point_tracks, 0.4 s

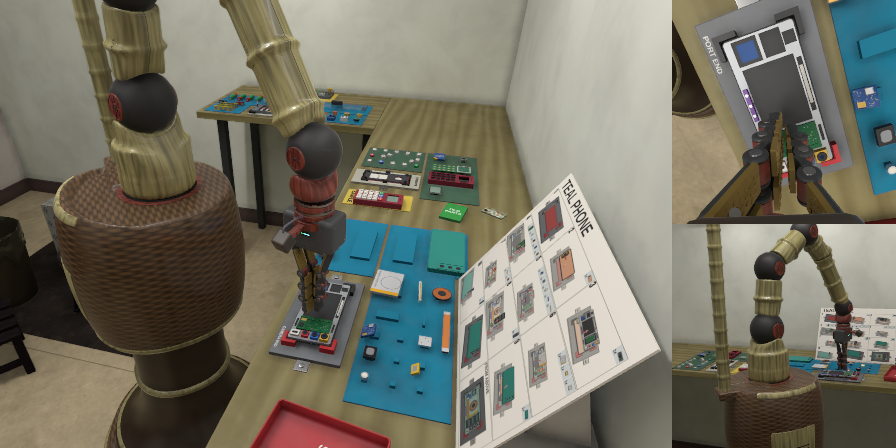R -37 133 795, -2 86 51, 87 27 -42, 2. Camera 577, 2 -86 -51
0: (313.8, 241.4, 0.734)
1: (308.8, 296.3, 0.800)
2: (319.4, 300.6, 0.791)

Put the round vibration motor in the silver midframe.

0: (348.4, 273.0, 0.664)
1: (339.4, 326.2, 0.738)
2: (353.0, 340.5, 0.711)
